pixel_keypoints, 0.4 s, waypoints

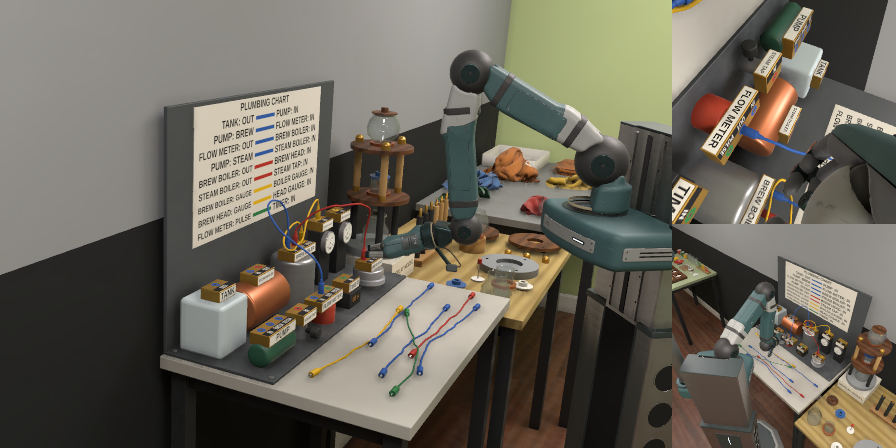R 97 72 1971, -55 17 82, -82 10 -57, 14, tips 17 27 106, 17 67 108, 7 44 74. Base. Camera 777, 6 -96 -27

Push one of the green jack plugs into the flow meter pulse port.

R581548522567581519552580521t499499500i500501500m500500499 B500500500
